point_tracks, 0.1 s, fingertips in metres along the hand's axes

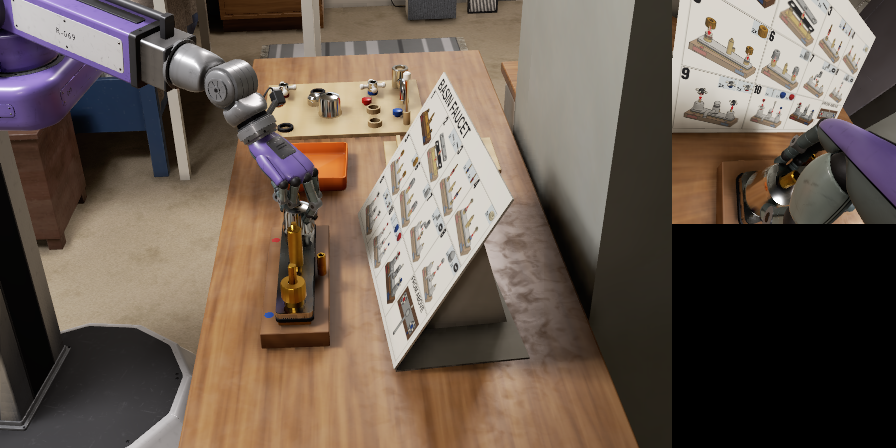R -61 -23 1434, 4 85 53, 77 31 -56, 40, tips 14 17 122, 23 72 123, 6 71 123, -8 28 64, -17 31 56. Camera 824, -4 -85 -53
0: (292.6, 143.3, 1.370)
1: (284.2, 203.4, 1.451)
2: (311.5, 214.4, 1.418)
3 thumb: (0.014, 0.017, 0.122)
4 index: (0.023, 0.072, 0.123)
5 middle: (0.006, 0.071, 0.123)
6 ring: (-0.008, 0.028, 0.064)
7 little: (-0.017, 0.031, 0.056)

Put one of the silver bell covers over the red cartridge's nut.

0: (292.4, 143.7, 1.371)
1: (287.4, 205.0, 1.448)
2: (307.8, 213.4, 1.422)
3 thumb: (0.015, 0.027, 0.120)
4 index: (0.023, 0.067, 0.122)
5 middle: (0.006, 0.067, 0.121)
6 ring: (-0.008, 0.028, 0.063)
7 little: (-0.016, 0.030, 0.058)
